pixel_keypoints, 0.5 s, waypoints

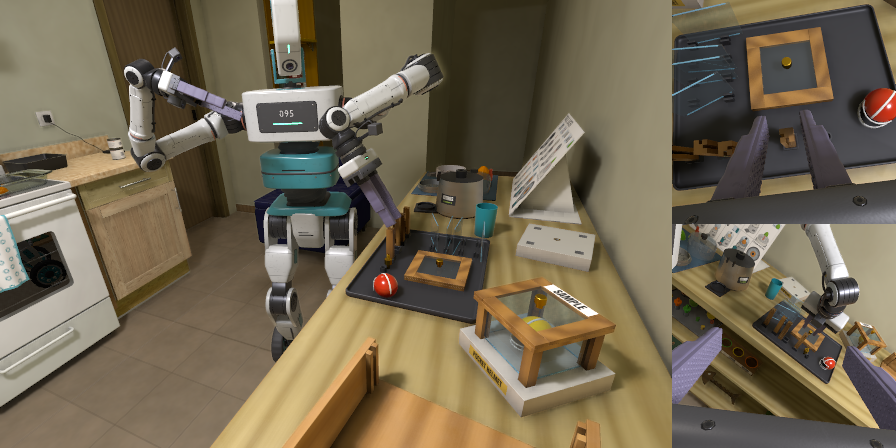R -285 -306 948, 93 38 -1, -4 7 -100, 128. L 133 -15 841, 53 84 11, -43 38 -82, 34. Base. Camera 446, -6 -92 -39

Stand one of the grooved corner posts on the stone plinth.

R352303500 L529457525551526526557513524 B500500500
